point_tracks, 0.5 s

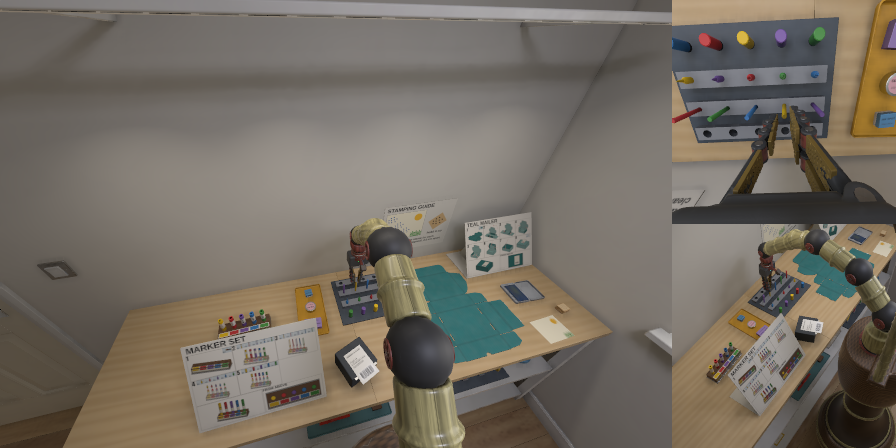R 96 267 1166, -1 80 61, -97 14 -19, 19. Base. Camera 1016, 0 -80 -60
0: (356.5, 261.0, 1.094)
1: (358.9, 277.7, 1.170)
2: (351.1, 279.2, 1.163)
base: (0.000, 0.000, 0.000)

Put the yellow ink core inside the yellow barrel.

0: (356.5, 261.9, 1.098)
1: (357.7, 278.8, 1.173)
2: (352.3, 279.8, 1.168)
